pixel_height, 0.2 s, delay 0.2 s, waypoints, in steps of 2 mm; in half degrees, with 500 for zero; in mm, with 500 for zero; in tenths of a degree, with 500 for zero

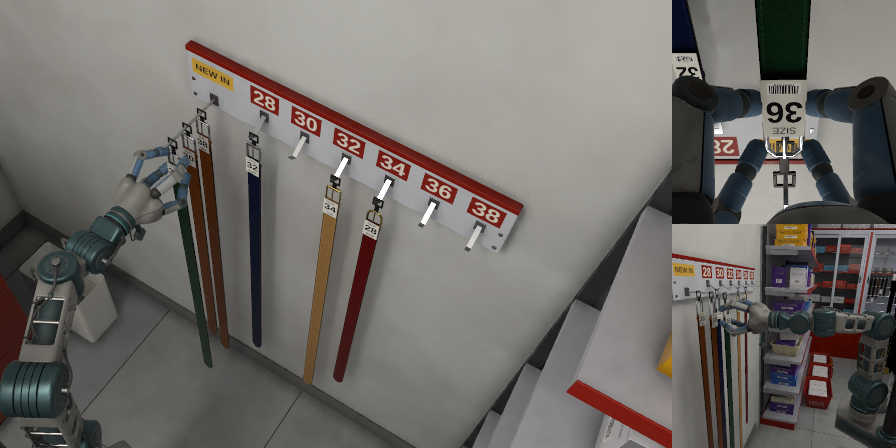R -245 1189 954, 51 0 86, -61 -71 36, 50, tips 0 -33 155, 33 0 156, 0 36 157, -35 0 157. Base. Camera 2443, 7 82 57, 100 -9 0

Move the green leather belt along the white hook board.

R164173631500499500486t500517493i472500487m500468485r531500485 B500500500
